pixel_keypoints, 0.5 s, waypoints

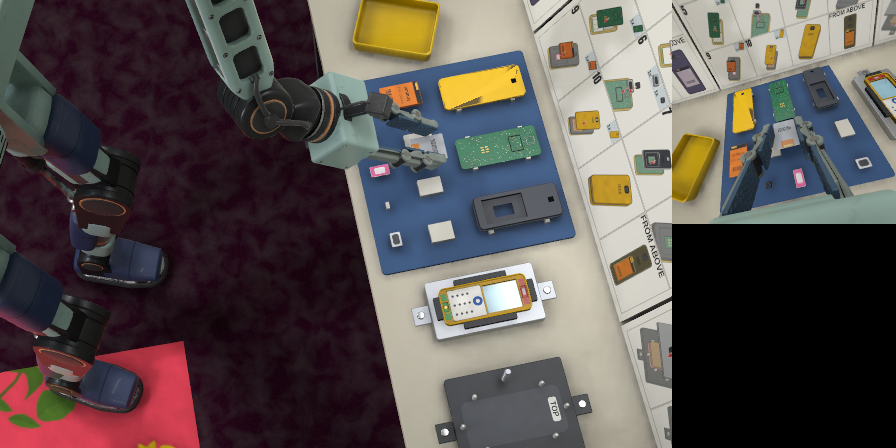R 113 -104 1431, 72 12 68, 18 92 -35, 35. Camera 2194, -4 -35 -94

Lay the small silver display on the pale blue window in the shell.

R579519455639505458649562459
